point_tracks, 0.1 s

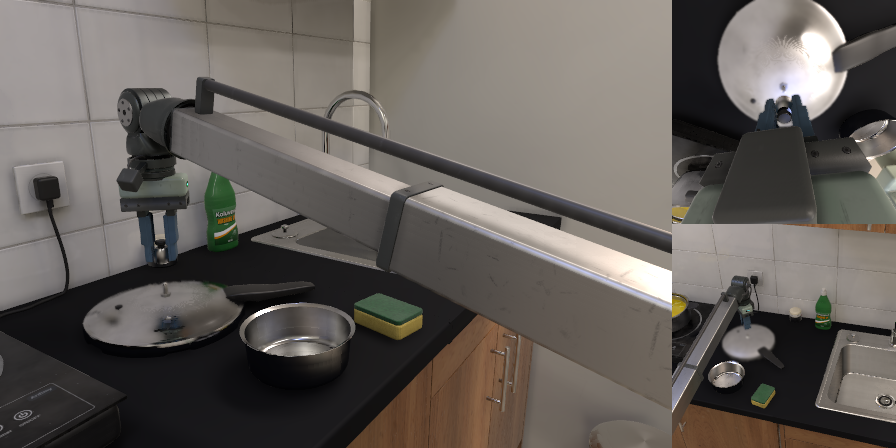R -278 44 797, 1 97 26, 98 -5 16, 23. Camera 366, -1 -97 -26
0: (152.9, 176.3, 0.765)
1: (146.3, 251.7, 0.793)
2: (174.7, 250.1, 0.800)

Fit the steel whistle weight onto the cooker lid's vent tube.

0: (152.9, 176.1, 0.765)
1: (154.0, 251.2, 0.795)
2: (167.1, 250.4, 0.798)
